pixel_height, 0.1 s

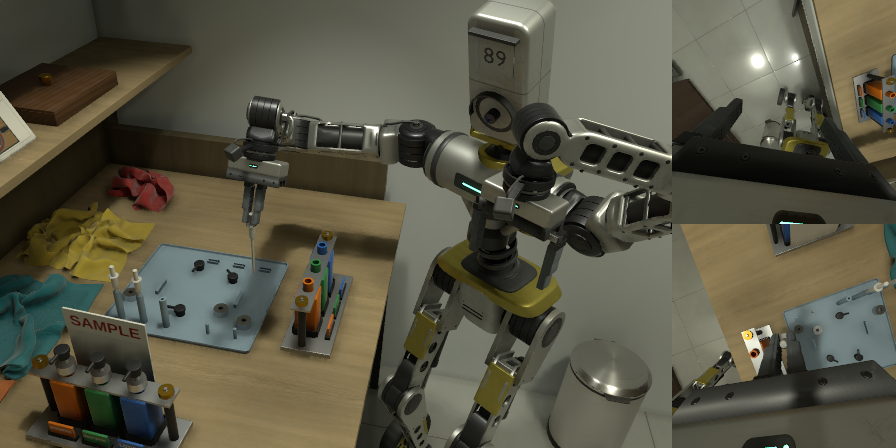R -146 667 1024, -13 93 -36, -95 -1 32, 9. L 276 533 724, 0 100 0, -67 0 74, 110. Base. Camera 977, 2 55 83, 100 -4 0

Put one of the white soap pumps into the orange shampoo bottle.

R280217311501472499499 L508259443 B500500500
